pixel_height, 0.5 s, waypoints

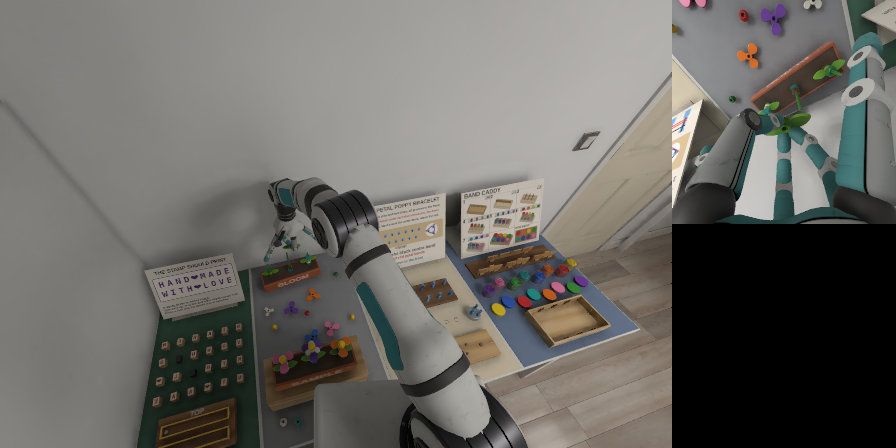R -161 792 647, 0 100 -1, -40 1 92, 12, tips 0 -14 146, 103 -33 138, 8 12 147, -8 11 146, -98 -32 140. Base. Camera 1009, 0 73 69, 100 0 0

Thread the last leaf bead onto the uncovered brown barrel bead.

R287245196501501500489t500505498i502499499m498494497r500499500l499499498 B500500500
